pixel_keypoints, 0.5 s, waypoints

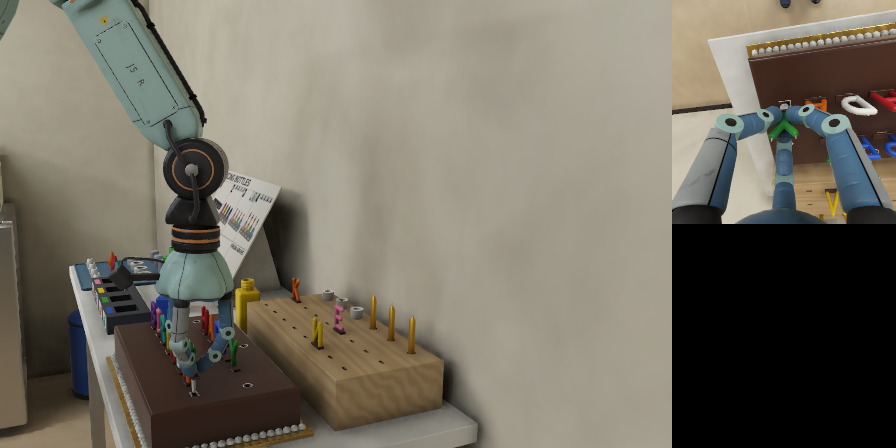R -184 179 830, -5 99 15, 21 -13 97, 5, tips 0 -11 146, 10 5 146, -8 5 146. Base. Camera 433, 2 -98 -17

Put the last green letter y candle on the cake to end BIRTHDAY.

R361580503356719505362711499t500504498i497496498m502499499 B500500500
